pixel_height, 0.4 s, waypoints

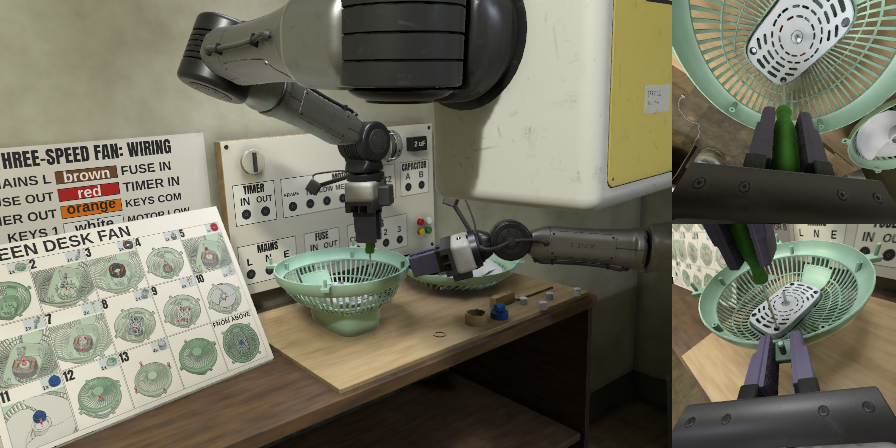R 137 298 1027, -95 26 19, 20 0 98, 16. L 47 235 1028, 0 100 0, 36 0 93, 21. Base. Camera 431, -1 20 98, 100 6 0

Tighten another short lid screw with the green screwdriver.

R417263133500500500493 L367235194500427500492
